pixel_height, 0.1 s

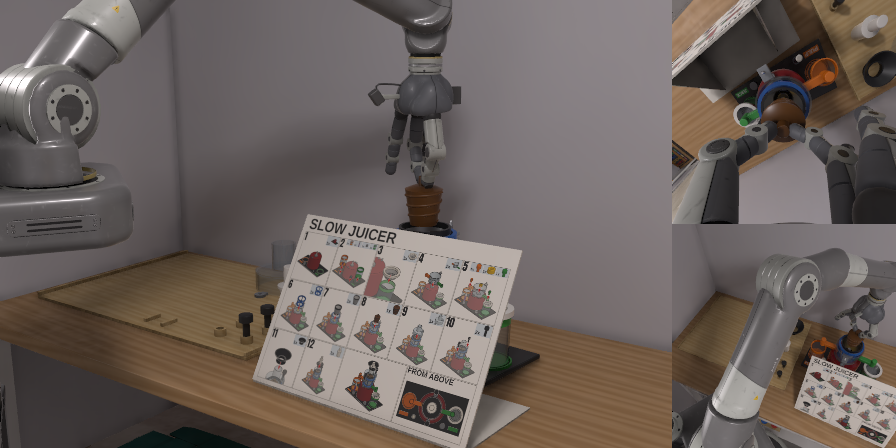R 152 265 1541, -1 100 0, -24 0 97, 13, tips 0 -20 175, 30 100 175, 0 16 177, -30 95 177. Base. Camera 595, 0 22 97, 100 2 0

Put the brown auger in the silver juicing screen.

R422186306500500499487t500521491i500500500m500469485r500500500 B500500500
